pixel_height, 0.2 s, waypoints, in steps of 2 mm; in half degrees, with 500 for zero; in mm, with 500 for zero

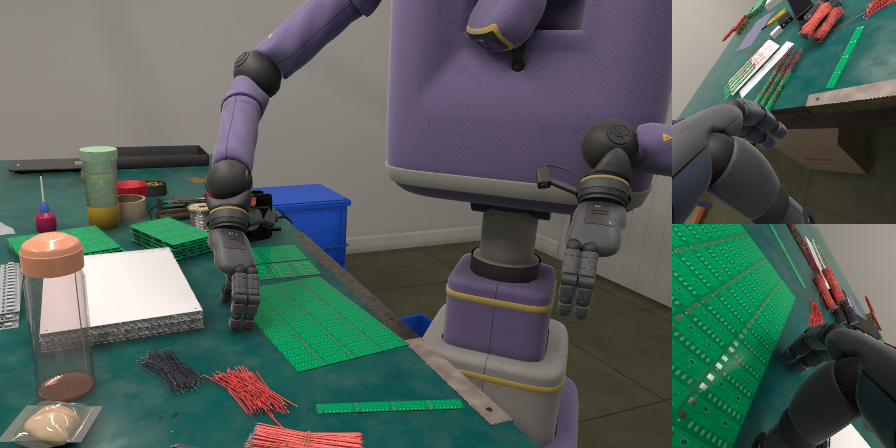R -143 372 804, -18 98 -12, 39 -4 -92, 83, tips 16 -12 104, 26 92 106, 7 92 106. L 316 282 690, 0 100 0, 39 0 92, 83, tips 17 11 104, 26 -92 107, 7 -92 107. Camera 1135, 1 28 96, 100 -3 0

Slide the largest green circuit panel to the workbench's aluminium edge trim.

R242309379502500500500t500501500i500501500m500500500 L574290427500500500500
